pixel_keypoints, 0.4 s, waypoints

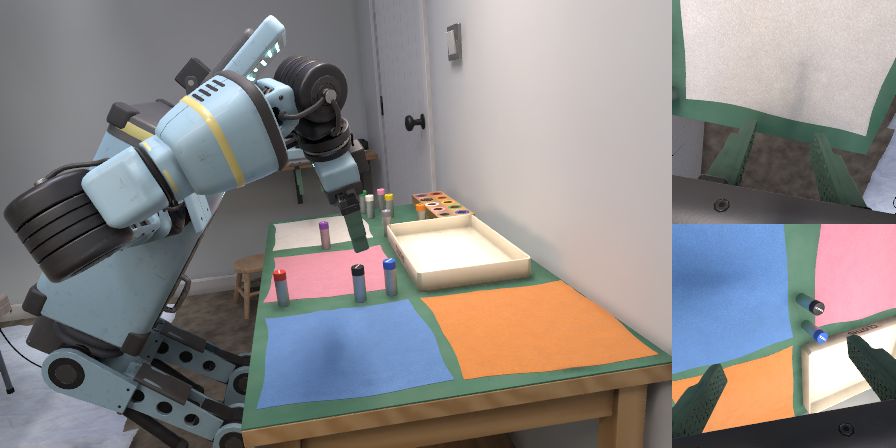R 18 -8 721, 24 75 62, -25 -56 79, 110. L -69 -101 1406, 11 95 28, -99 13 -6, 49. Base. Camera 1178, -11 -96 -27

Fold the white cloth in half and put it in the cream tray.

R499421547540529604490456550 L470384500 B500500500
